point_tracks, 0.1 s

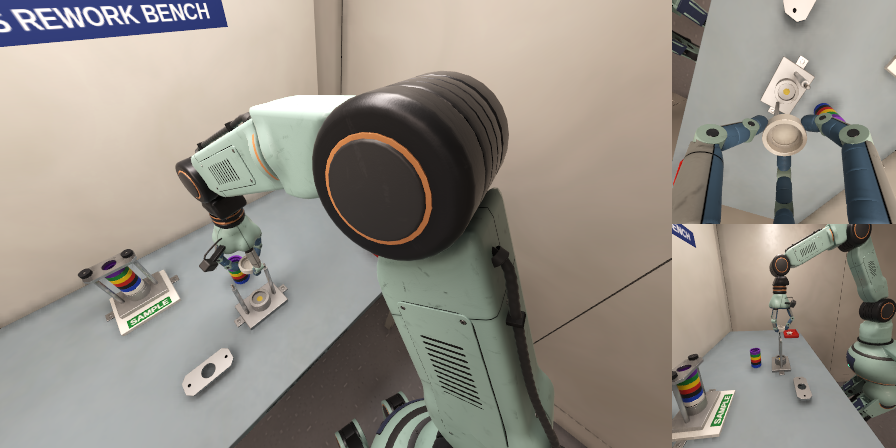R -207 94 574, 0 70 71, -71 -50 49, 44, tips 0 -29 146, 26 15 146, -27 16 146. Base. Camera 1515, 0 -71 -70
0: (233.5, 227.8, 0.489)
1: (255.9, 270.2, 0.558)
2: (241.7, 254.5, 0.590)
3: (0.000, -0.029, 0.146)
4: (0.026, 0.015, 0.146)
5: (-0.027, 0.016, 0.146)
base: (0.000, 0.000, 0.000)

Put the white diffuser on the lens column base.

0: (235.2, 244.6, 0.515)
1: (254.3, 281.6, 0.588)
2: (244.1, 269.5, 0.613)
3: (0.000, -0.019, 0.143)
4: (0.013, 0.008, 0.142)
5: (-0.013, 0.007, 0.142)
